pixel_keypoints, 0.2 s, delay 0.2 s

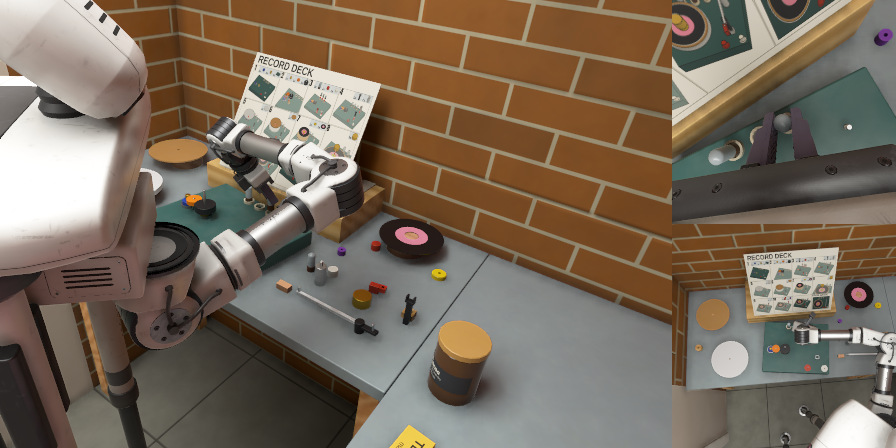R -169 -69 1262, 37 59 71, 55 48 -68, 17. Base. Camera 719, 8 -85 -52

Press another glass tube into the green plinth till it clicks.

R411421507432464502436470511
